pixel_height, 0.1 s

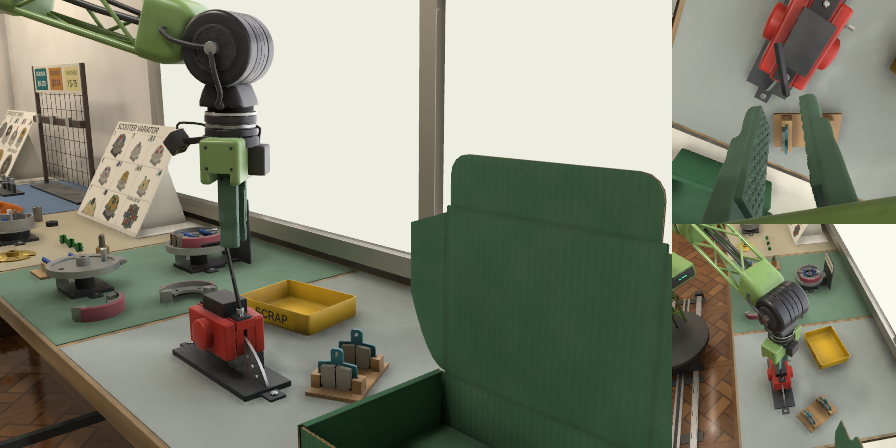R -134 212 858, -3 100 2, 13 -2 99, 24. Base. Camera 395, 0 21 98, 100 2 0

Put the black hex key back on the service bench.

R229233200509486499500 B500500500
